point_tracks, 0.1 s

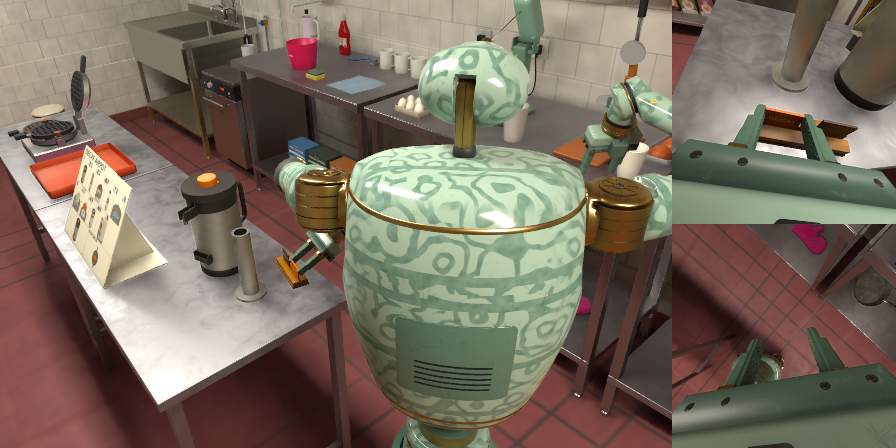R 635 -136 1321, 4 63 77, 100 -6 0, 59. L -107 114 1512, -76 65 -2, -42 -46 78, 47. Base. Camera 925, -6 -85 -52
0: (614.8, 128.8, 1.228)
1: (580.8, 167.9, 1.321)
2: (613.6, 165.8, 1.321)
10: (329.3, 235.7, 1.514)
11: (292.3, 257.8, 1.539)
12: (301.1, 270.5, 1.486)
base: (0.000, 0.000, 0.000)

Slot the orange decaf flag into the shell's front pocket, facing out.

0: (614.9, 128.8, 1.228)
1: (580.9, 167.9, 1.321)
2: (613.6, 165.8, 1.321)
10: (328.7, 228.0, 1.501)
11: (291.8, 250.9, 1.524)
12: (299.8, 262.6, 1.475)
